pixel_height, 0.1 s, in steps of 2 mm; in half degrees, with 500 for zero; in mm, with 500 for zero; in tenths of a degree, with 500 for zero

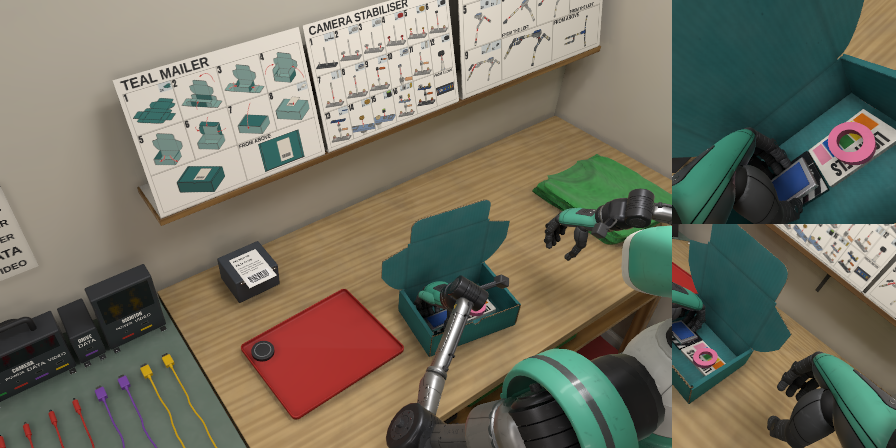R 503 1002 1035, -12 99 1, -63 -9 77, 33, tips 15 23 125, 21 71 126, 4 71 125, -13 72 122, -27 74 109. L 228 1152 964, 0 100 1, 39 1 -92, 37, tips 15 -16 124, 21 -69 126, 3 -68 125, -13 -66 121, -28 -64 109. Base. Camera 2019, -1 66 75, 100 2 0

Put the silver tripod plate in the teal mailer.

R559248508500500500501t500500500i500501500m500500500r500500500l500500500 L439315433500500500485t500490499i500506499m500504499r500500500l500499500 B500500500
